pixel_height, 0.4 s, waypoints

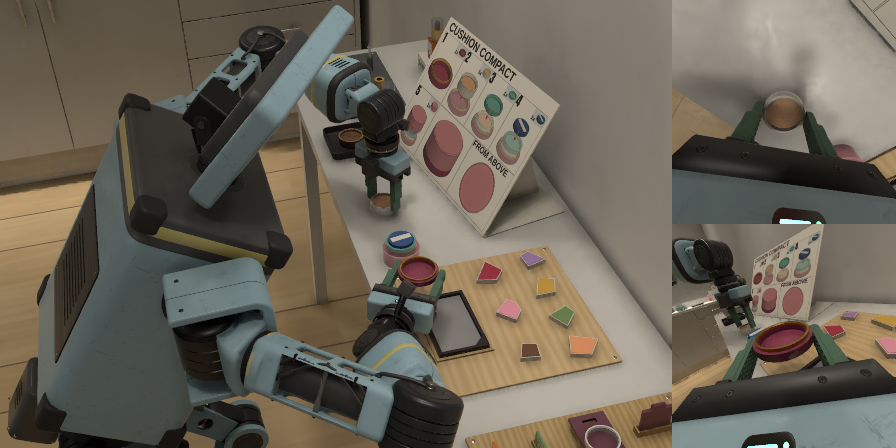R 90 1116 1279, 36 0 93, 93 1 -36, 70. L 38 1163 1570, 0 100 0, 69 0 -72, 56. Base. Camera 1196, -3 61 79, 100 5 0

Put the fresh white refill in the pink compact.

R418272080500500500490 L387185101500500500490 B500500500
